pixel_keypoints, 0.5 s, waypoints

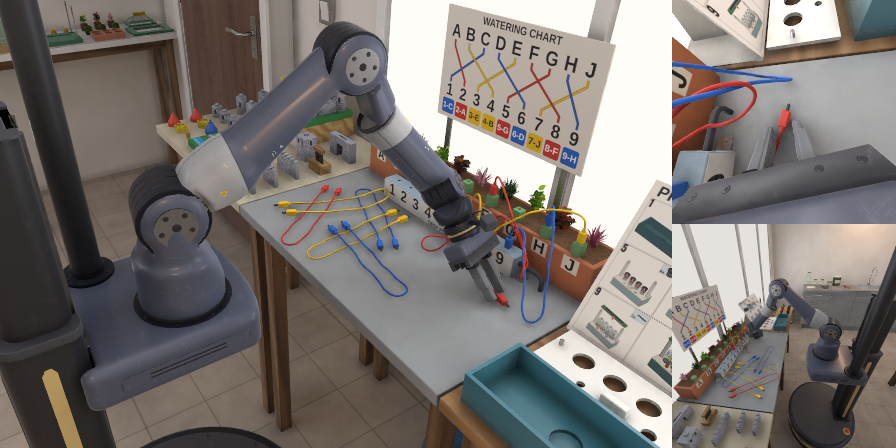R 306 129 1120, 46 89 5, -67 39 -64, 26. Base. Camera 1532, 1 -85 -53

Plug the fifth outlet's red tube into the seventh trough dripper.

R621516502653594493639608497 B500500500
